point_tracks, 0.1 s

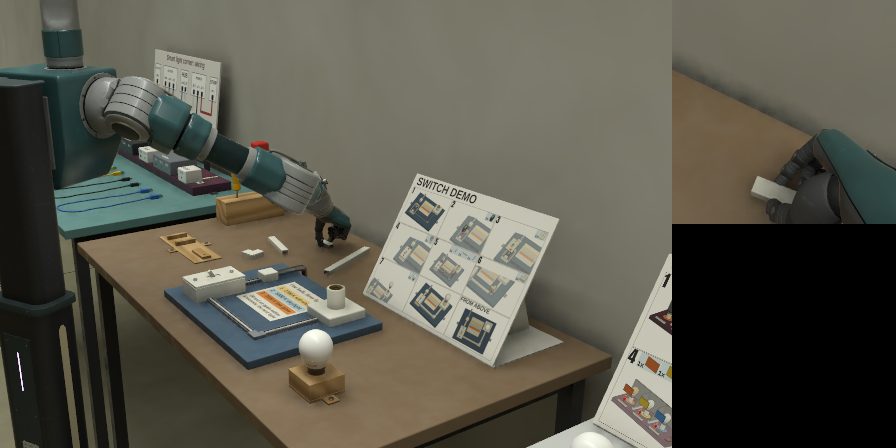R -25 46 2119, -19 82 55, 81 -19 56, 6, tips 16 30 124, 17 58 126, 6 44 72, -10 40 64, -21 39 58. Base. Camera 688, -1 -95 -31
0: (334.3, 202.9, 2.054)
1: (321.8, 240.9, 2.112)
2: (329.7, 239.0, 2.127)
3: (0.016, 0.030, 0.124)
4: (0.017, 0.058, 0.126)
5: (0.006, 0.044, 0.072)
6: (-0.010, 0.040, 0.064)
7: (-0.021, 0.039, 0.058)
base: (0.000, 0.000, 0.000)

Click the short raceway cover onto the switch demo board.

0: (334.5, 203.4, 2.054)
1: (322.9, 241.2, 2.114)
2: (329.0, 239.7, 2.125)
3: (0.017, 0.052, 0.117)
4: (0.019, 0.038, 0.118)
5: (0.006, 0.044, 0.069)
6: (-0.010, 0.040, 0.061)
7: (-0.020, 0.040, 0.055)
